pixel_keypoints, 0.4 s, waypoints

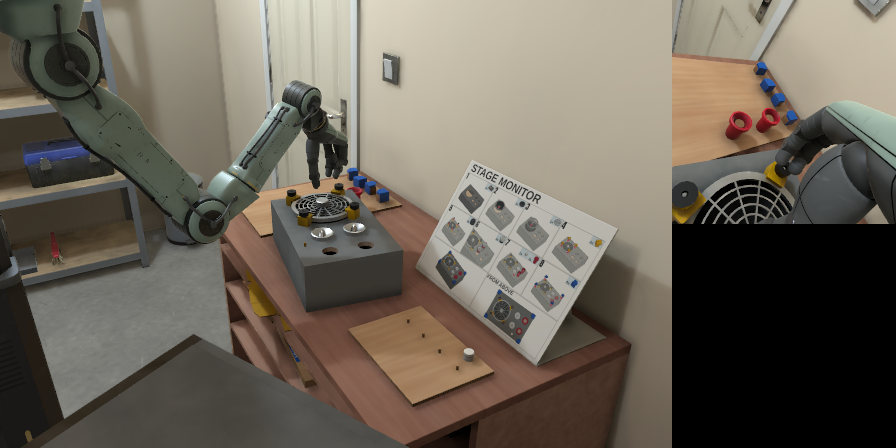R -30 -123 1478, 1 90 44, 49 -38 78, 61, tips 19 16 149, 30 97 150, 8 96 150, -13 49 79. Base. Camera 747, -2 -90 -45

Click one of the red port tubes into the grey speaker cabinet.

R490362607482429603497414604t500500500i500500500m500500500r500500500
